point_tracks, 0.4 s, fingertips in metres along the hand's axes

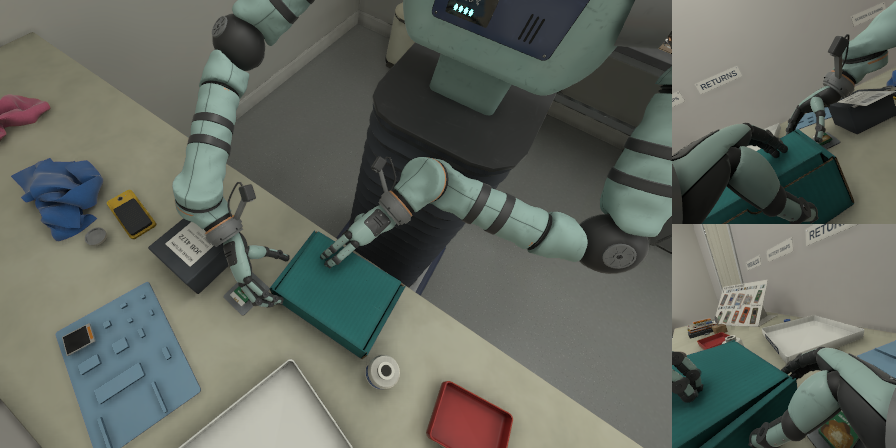R -102 99 591, 75 38 55, -10 88 -47, 68, tips 12 -1 105, 18 80 105, 3 79 105. L 2 41 610, -58 43 69, 48 -51 71, 66, tips 13 0 105, 18 -77 105, 4 -82 105. Base. Camera 638, 6 -47 -88
0: (217.0, 256.1, 0.525)
1: (283.4, 254.8, 0.612)
2: (274.7, 301.0, 0.570)
3 thumb: (0.012, -0.001, 0.105)
4 index: (0.018, 0.080, 0.105)
5 middle: (0.003, 0.079, 0.105)
10: (378.8, 216.5, 0.527)
11: (346.4, 232.4, 0.641)
12: (324.7, 258.1, 0.580)
13 thumb: (0.013, 0.000, 0.105)
14 index: (0.018, -0.077, 0.105)
15 middle: (0.004, -0.082, 0.105)
base: (0.000, 0.000, 0.000)

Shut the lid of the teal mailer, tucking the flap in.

0: (217.0, 256.2, 0.525)
1: (283.3, 255.0, 0.611)
2: (274.7, 300.9, 0.570)
3 thumb: (0.013, -0.001, 0.105)
10: (377.9, 219.6, 0.538)
11: (346.0, 234.7, 0.651)
12: (325.1, 259.9, 0.591)
15 middle: (0.003, -0.078, 0.106)
